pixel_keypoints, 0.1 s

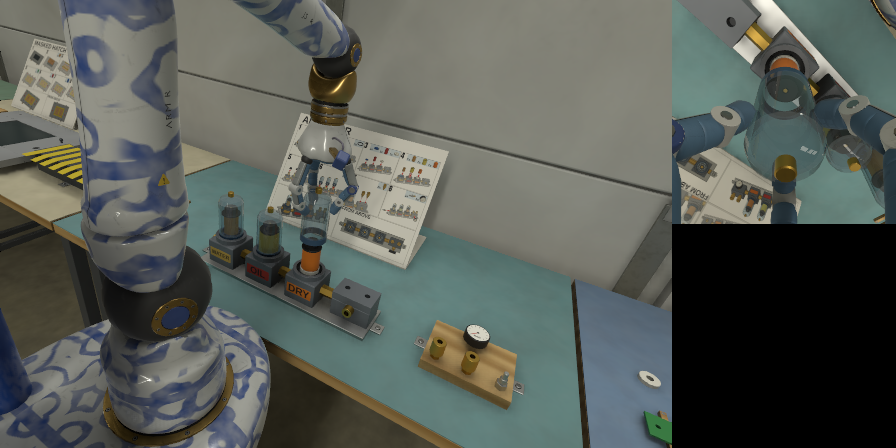R -33 -37 667, -13 87 48, -96 -23 14, 44, tips 0 -29 146, 27 15 146, -26 15 146. Base. Camera 510, 13 -87 -48

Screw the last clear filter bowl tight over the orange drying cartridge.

R488380508493480509467471506t500518493i477486489m522487489 B500500500
